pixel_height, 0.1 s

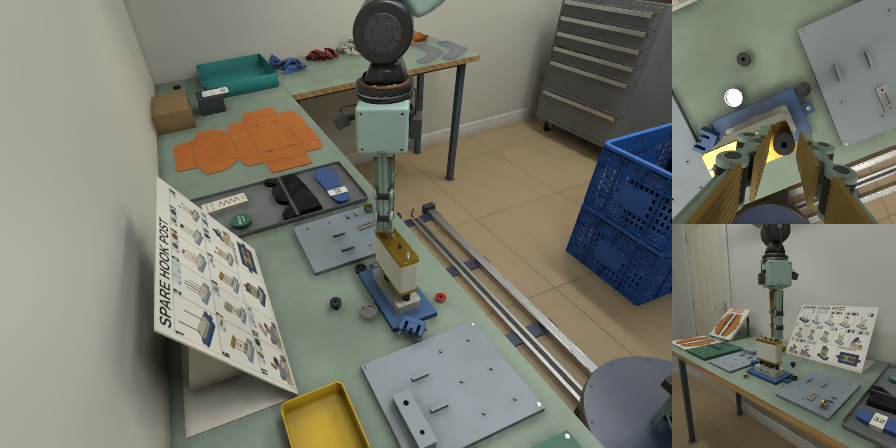R 57 472 630, 0 100 0, 18 0 98, 31. Base. Camera 647, -5 61 79, 100 8 0

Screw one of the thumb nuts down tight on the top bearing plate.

R384214175500459500500 B500500500
